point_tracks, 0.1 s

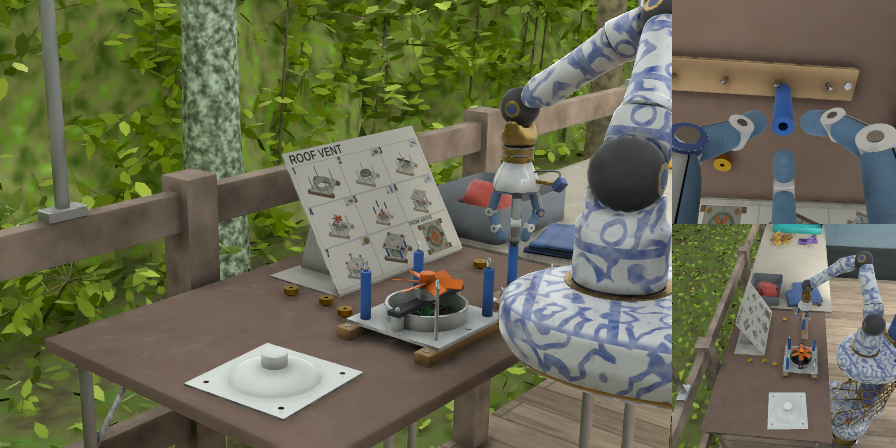R 345 23 1910, 0 96 27, -93 11 -36, 31, tips 0 -24 147, 20 12 147, -21 12 147. Base. Camera 665, 0 -96 -27
0: (515.9, 174.3, 1.877)
1: (524.2, 233.3, 1.919)
2: (501.5, 236.2, 1.900)
3: (0.000, -0.024, 0.147)
4: (0.020, 0.012, 0.147)
5: (-0.021, 0.012, 0.147)
base: (0.000, 0.000, 0.000)

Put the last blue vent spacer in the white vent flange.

0: (515.5, 183.3, 1.882)
1: (523.8, 241.9, 1.924)
2: (501.1, 244.9, 1.906)
5: (-0.021, 0.011, 0.147)
